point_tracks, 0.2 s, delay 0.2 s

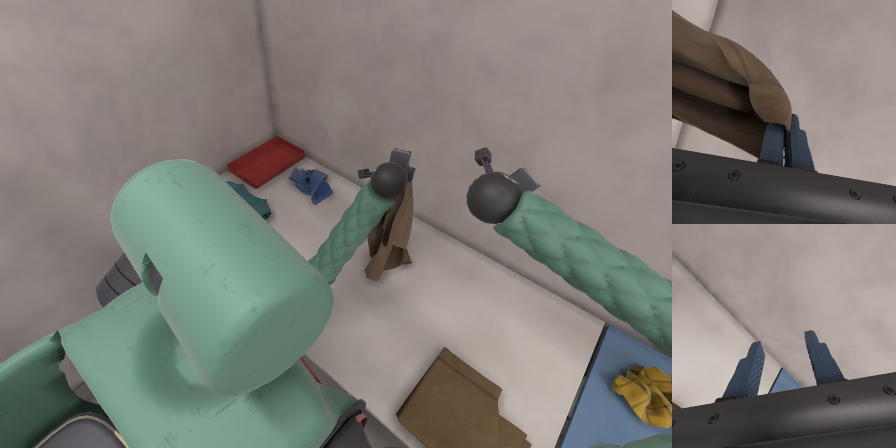R 385 -66 790, 56 -11 82, 63 -59 -51, 45. L 195 -173 1063, 33 -33 89, 16 -90 -40, 4. Base. Camera 1124, 0 -68 -73
0: (502.5, 194.7, 0.692)
1: (499.7, 201.7, 0.807)
2: (526.2, 182.7, 0.774)
10: (394.6, 172.2, 0.957)
11: (403.0, 159.6, 1.059)
12: (401.1, 167.6, 1.068)
base: (0.000, 0.000, 0.000)

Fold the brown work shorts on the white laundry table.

0: (502.4, 194.7, 0.692)
1: (499.7, 201.7, 0.807)
2: (526.1, 182.7, 0.774)
10: (394.5, 172.1, 0.957)
11: (402.9, 159.8, 1.059)
12: (401.2, 167.2, 1.067)
